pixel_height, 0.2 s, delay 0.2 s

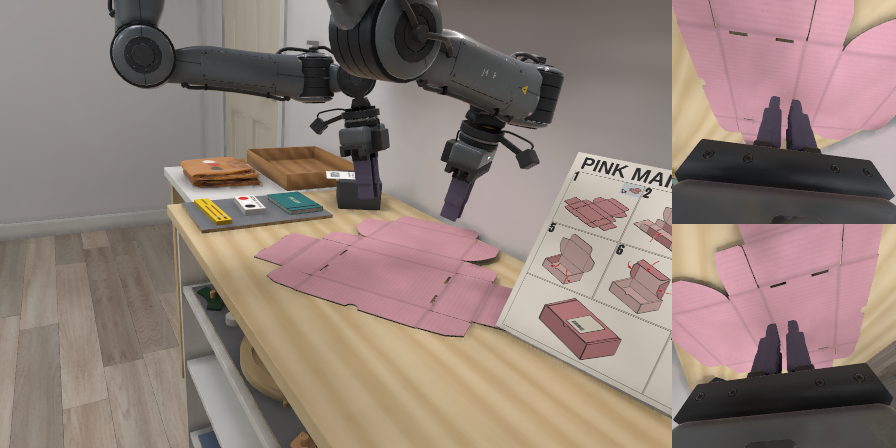R 217 259 822, -17 98 11, -53 0 -85, 13. L 78 259 911, 18 98 -11, 54 0 84, 13. Base. Camera 402, 2 34 94, 100 -6 0

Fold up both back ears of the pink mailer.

R451209143500500500500 L368191142500500500500 B508494517
